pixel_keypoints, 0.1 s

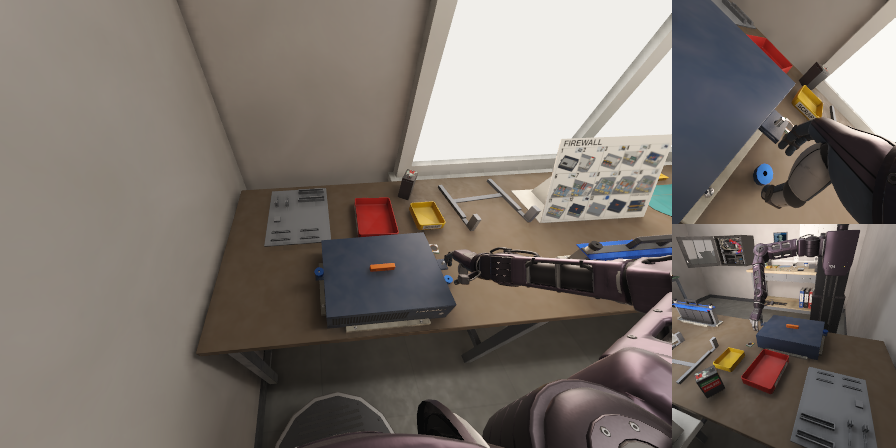R 348 145 692, 0 67 74, -10 -74 67, 47, tips 13 9 104, 20 70 105, 6 69 105, -9 34 56, -18 33 50. Base. Head -12 48. Camera 659, 0 -67 -74

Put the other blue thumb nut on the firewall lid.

R630539512618591507608557514t500500500i500500500m500500500l500500500 B500500500
